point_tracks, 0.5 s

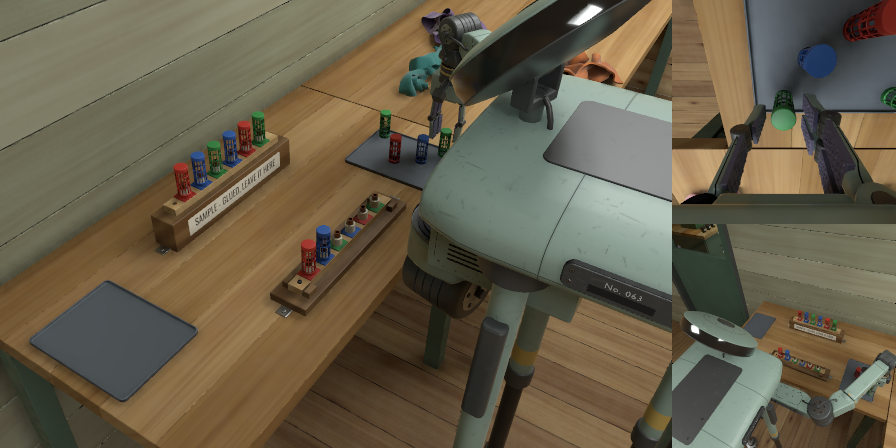R 258 -217 1555, -1 78 63, -84 -35 41, 42. Base. Camera 882, 1 -77 -63
0: (451.6, 84.0, 1.479)
1: (457.2, 134.4, 1.542)
2: (433.2, 126.6, 1.568)
base: (0.000, 0.000, 0.000)

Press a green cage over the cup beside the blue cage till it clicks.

0: (451.4, 85.6, 1.481)
1: (452.0, 134.1, 1.550)
2: (438.1, 129.6, 1.565)
